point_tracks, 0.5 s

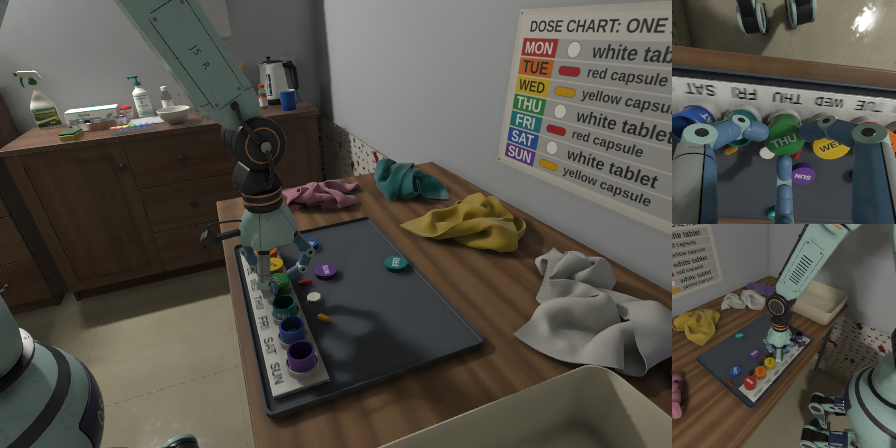R -102 101 649, 6 87 48, 8 -48 87, 37, tips 0 -27 132, 23 13 132, -23 13 132. Camera 1220, -6 -88 -48
0: (265.9, 220.7, 0.591)
1: (272.4, 292.3, 0.624)
2: (279.7, 271.7, 0.674)
3: (0.000, -0.027, 0.132)
4: (0.023, 0.013, 0.132)
5: (-0.023, 0.013, 0.132)

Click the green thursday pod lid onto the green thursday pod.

0: (266.3, 221.9, 0.592)
1: (273.8, 290.5, 0.631)
2: (279.2, 275.1, 0.668)
3: (0.000, -0.019, 0.128)
4: (0.013, 0.006, 0.126)
5: (-0.012, 0.007, 0.126)
